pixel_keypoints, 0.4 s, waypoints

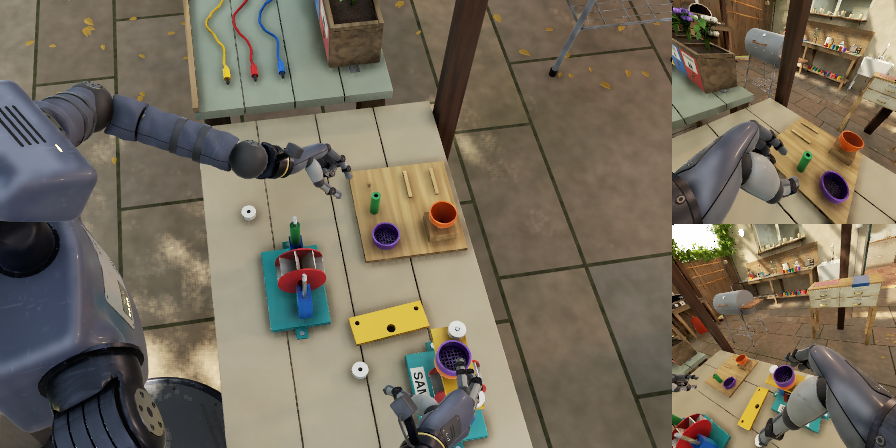R 138 235 1148, -27 -29 92, 94 -27 19, 96, tips 15 -12 123, 21 106 124, 4 106 125, -13 107 122, -28 104 102. L 12 -84 1564, 64 62 45, -41 77 -48, 22, tips 15 -21 125, 15 -72 126, 6 -44 74, -10 -41 66, -22 -39 59. Base. Camera 1403, 2 -52 -86

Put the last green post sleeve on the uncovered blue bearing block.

R622792500554747500624712500 L484390513518456517525433517t500500500i500500500r500500500l500500500 B500500500
